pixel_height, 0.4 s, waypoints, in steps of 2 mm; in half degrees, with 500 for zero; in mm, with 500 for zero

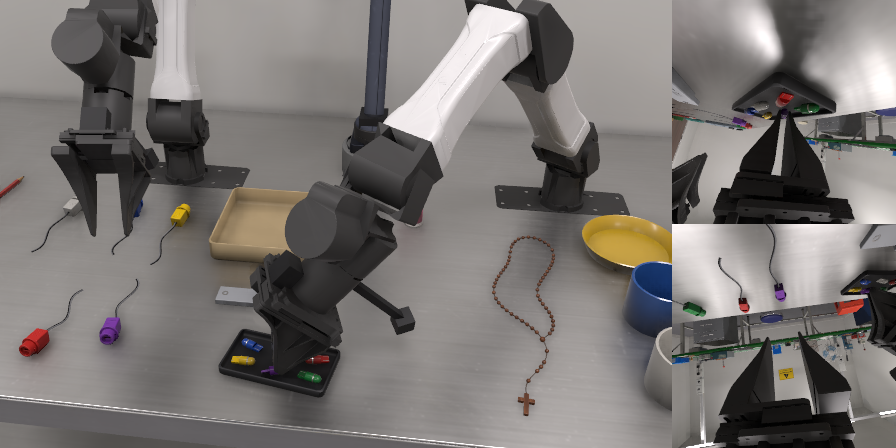R -265 479 712, 2 67 -75, 100 0 3, 36. L -55 574 582, -67 73 -12, 18 1 -98, 9. Camera 1393, 0 55 83, 100 -1 0

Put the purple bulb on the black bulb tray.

R109225457500500500500 L281360411499500501515
